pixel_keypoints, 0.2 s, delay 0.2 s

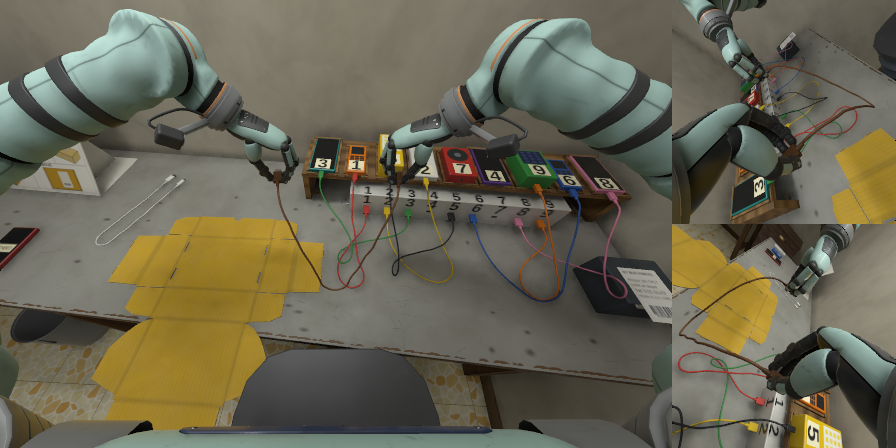R 112 -84 397, 0 59 80, -94 -28 20, 6, tips 12 29 105, 21 46 106, 5 49 105. L -104 -86 402, 0 59 81, -99 8 -6, 11, tips 11 -26 104, 20 -50 105, 5 -50 105. Base. Head 0 48. Camera 535, 0 -59 -81

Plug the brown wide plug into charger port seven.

R583324496568428499557424495t504520492i497489495m499492496 L427326480440428486451427483t501480492i499509497m499510495 B500500500
